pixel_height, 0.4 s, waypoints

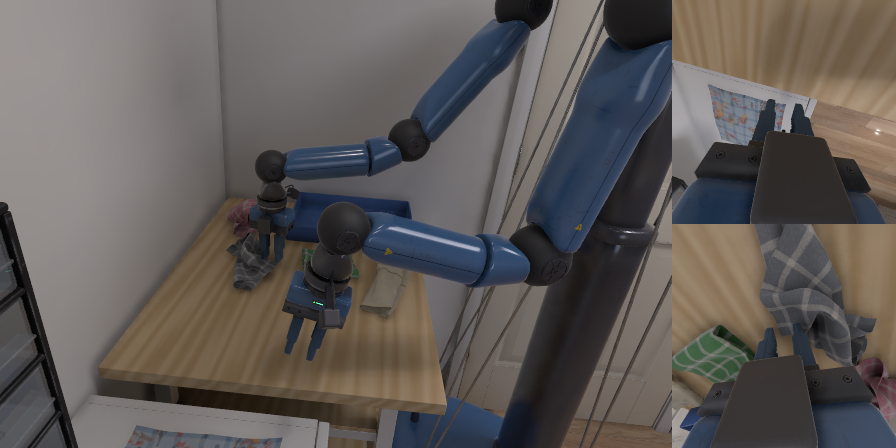R -121 551 934, 0 100 0, -95 0 31, 25. L -25 497 555, -24 97 0, 97 24 -8, 26. Base. Camera 583, 3 44 90, 100 -6 0

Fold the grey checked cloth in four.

R271257019501492503500 L300345087 B500500500
